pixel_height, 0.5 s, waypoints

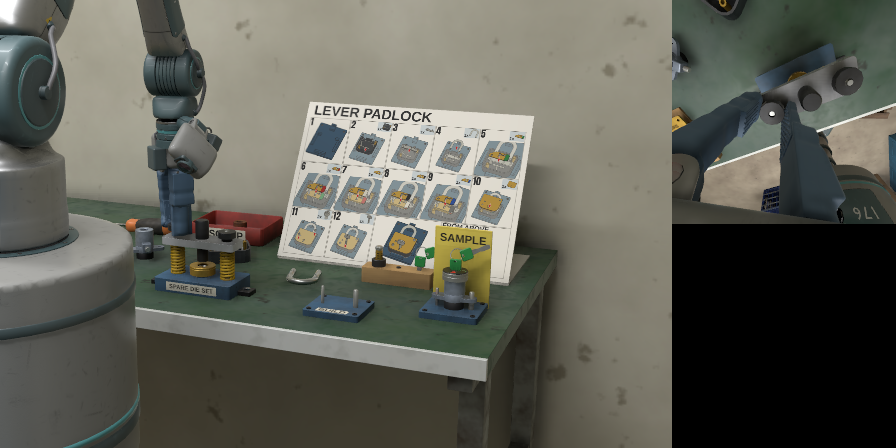R -245 417 1604, 2 100 0, 49 -1 -87, 28. Base. Camera 518, 0 25 97, 100 -1 0

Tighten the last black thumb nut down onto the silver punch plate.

R170226101501638501495 B500500500
